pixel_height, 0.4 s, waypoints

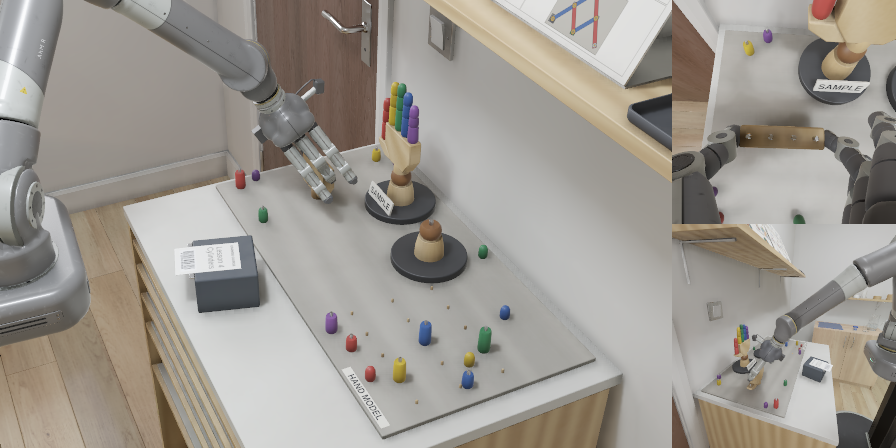R -39 1033 1633, 46 87 19, 42 -2 -91, 93, tips 0 -61 176, 30 106 171, 0 55 178, -30 106 172. Base. Camera 1127, 0 59 81, 100 0 0

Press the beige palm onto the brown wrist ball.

R327148133500500500485t500534496i500490505m500450488r500503498 B500500500
